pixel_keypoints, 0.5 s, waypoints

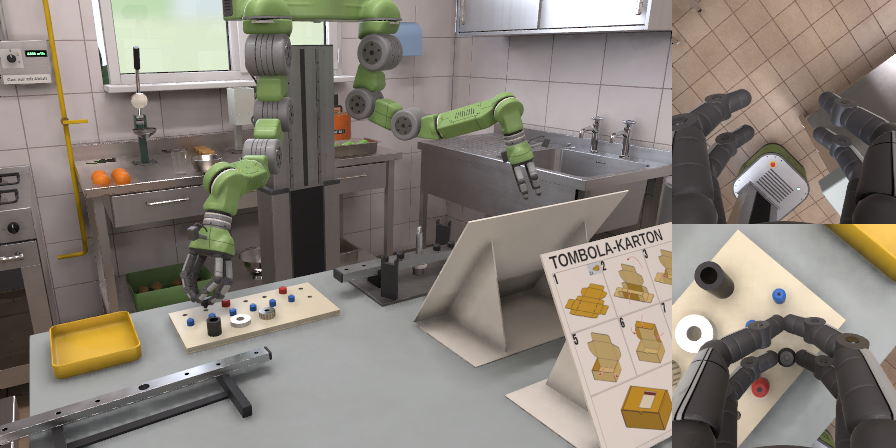R -284 155 1168, -16 97 -17, -94 -10 34, 0, tips 18 -6 146, 18 6 146, -18 18 146, -18 -13 146. L 576 -102 1640, 35 91 23, -18 30 -94, 57, tips 18 37 146, 18 -36 147, -18 -36 147, -18 37 147. Base. Camera 554, -1 -95 -31

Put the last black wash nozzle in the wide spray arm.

R413489489407572488399571488t500501499i500498499m500496499r500503499 L680391500693453498689443503t500501500i500500500m500500500r500501500 B500500500
